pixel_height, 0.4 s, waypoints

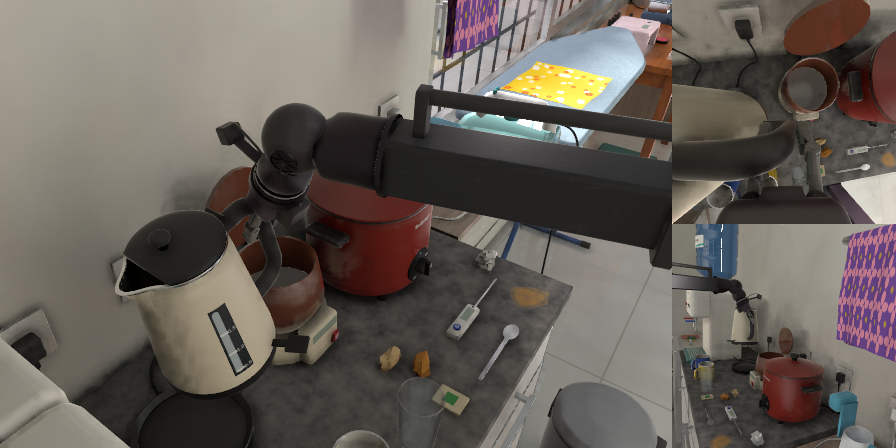R -100 456 617, -30 87 39, 66 -10 74, 26. Camera 779, 0 59 81, 100 0 0

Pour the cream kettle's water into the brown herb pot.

R322220331513515488474
